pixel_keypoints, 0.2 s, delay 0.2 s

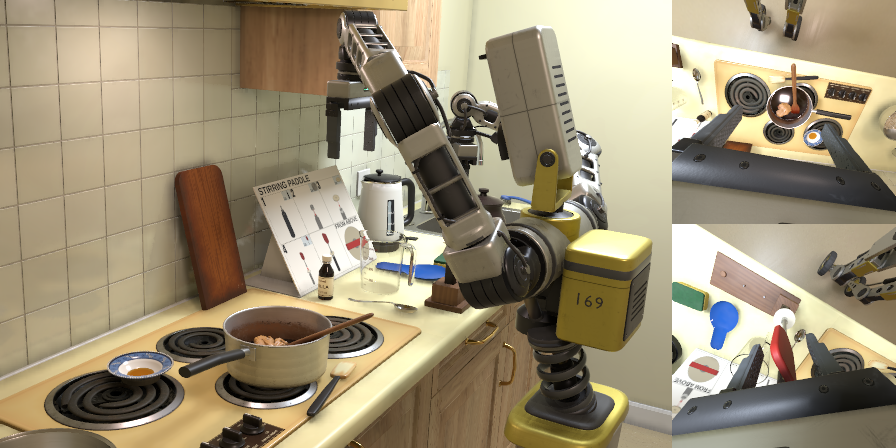R 291 -80 1903, -4 97 25, 20 26 -95, 60. L 29 -137 1421, -4 97 25, -55 19 -81, 110. Base. Camera 673, 4 -97 -25

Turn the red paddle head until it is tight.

R623376501603446490634453510 L518285500 B500500500
